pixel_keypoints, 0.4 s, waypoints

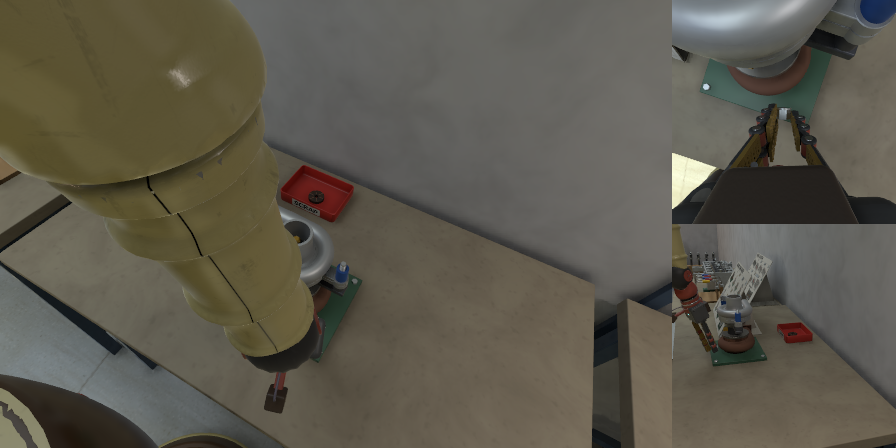R -68 204 616, -4 34 94, 99 13 -1, 20. Base. Camera 672, 9 -62 -78

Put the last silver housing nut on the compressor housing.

R567709441544706450555707451 B500500500
